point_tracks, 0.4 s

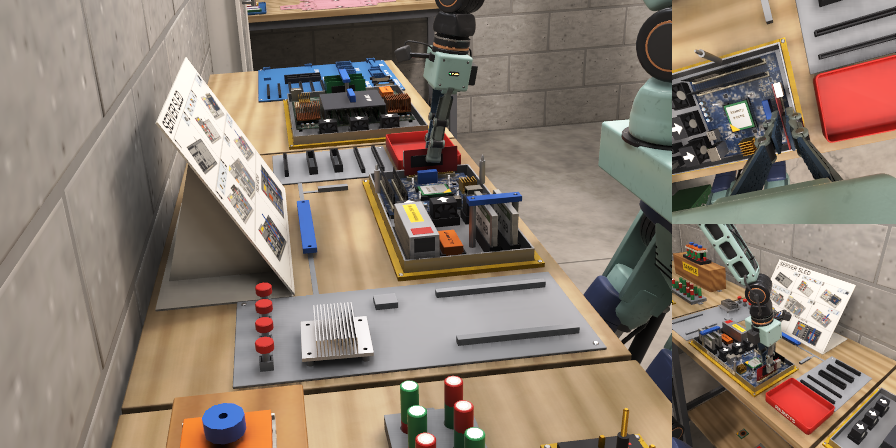R 179 -136 1414, -12 92 38, -11 -39 91, 8. Base. Camera 511, -6 -92 -40
0: (443.2, 85.0, 1.368)
1: (433.9, 151.5, 1.401)
2: (430.5, 146.9, 1.427)
base: (0.000, 0.000, 0.000)

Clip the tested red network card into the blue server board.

0: (443.2, 86.1, 1.369)
1: (434.5, 153.4, 1.398)
2: (429.9, 147.1, 1.432)
